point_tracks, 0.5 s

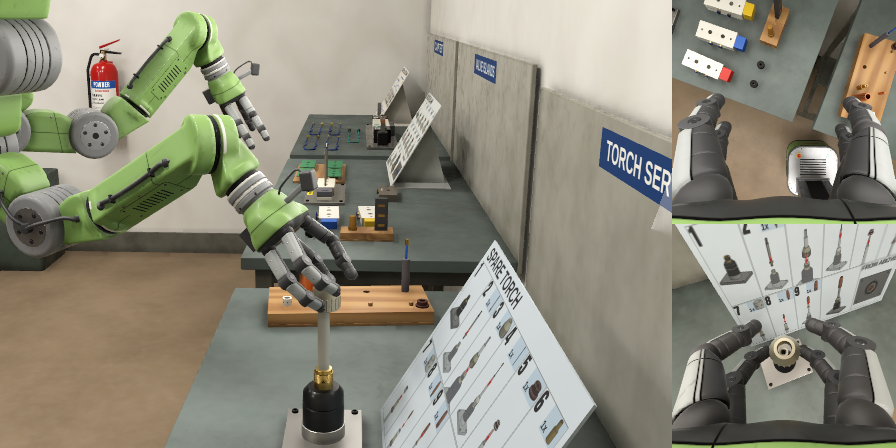R -7 83 1036, 66 75 -6, -35 24 -90, 48, tips 18 -32 146, 18 32 147, -18 24 150, -18 -23 149. L -191 -201 1756, 43 82 37, 30 25 -92, 126, tips 18 74 147, 18 -74 147, -18 -74 147, -18 74 147. Base. Camera 1363, 1 -97 -26
0: (271.1, 217.2, 1.043)
1: (339.0, 277.7, 1.067)
2: (320.5, 293.6, 1.005)
3: (0.018, -0.032, 0.146)
4: (0.018, 0.032, 0.147)
5: (-0.018, 0.024, 0.150)
6: (-0.018, -0.023, 0.149)
10: (223.9, 86.1, 1.712)
11: (256.6, 138.6, 1.689)
12: (243.3, 128.9, 1.823)
13: (0.018, 0.074, 0.147)
14: (0.018, -0.074, 0.147)
15: (-0.018, -0.074, 0.147)
16: (-0.018, 0.074, 0.147)
base: (0.000, 0.000, 0.000)

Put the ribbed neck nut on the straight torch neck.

0: (269.7, 217.3, 1.045)
1: (337.5, 277.6, 1.069)
2: (319.0, 293.6, 1.008)
5: (-0.018, 0.011, 0.146)
6: (-0.018, -0.011, 0.146)
10: (223.9, 86.1, 1.711)
11: (256.6, 138.6, 1.689)
12: (243.3, 128.9, 1.823)
